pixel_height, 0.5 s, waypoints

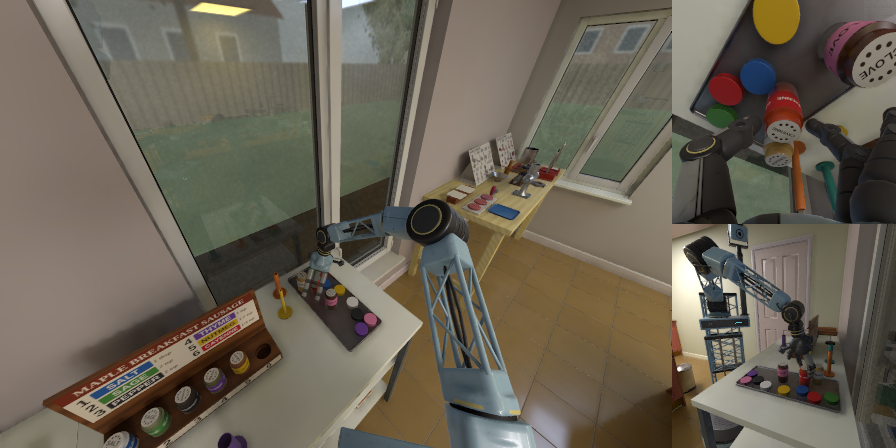R -96 834 736, -24 97 1, -15 -3 -99, 60, tips 0 -43 176, 30 124 157, 0 40 178, -30 124 157. Base. Camera 929, 0 57 82, 100 0 0

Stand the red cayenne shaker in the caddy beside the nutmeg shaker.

R315278094500500500477t500511499i500497503m500485498r500498502 B500500500
